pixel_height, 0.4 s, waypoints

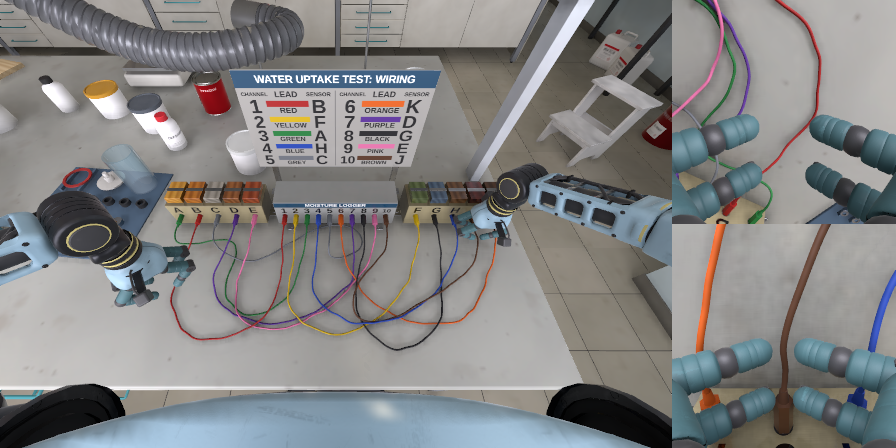R 374 619 382, 0 100 8, -100 0 0, 12, tips 19 -14 109, 19 14 109, -19 14 109, -19 -14 109. L -337 512 196, 0 100 0, -82 0 -57, 28, tips 19 22 109, 19 -22 109, -19 -22 109, -19 22 109. Base. Head 0 56. Camera 643, 0 83 56, 100 0 0

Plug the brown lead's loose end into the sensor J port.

R473232028501500500503t500499500i500501500m500501500r500498501 L167284131t500500500i500500500m500500500r500500500 B500500500
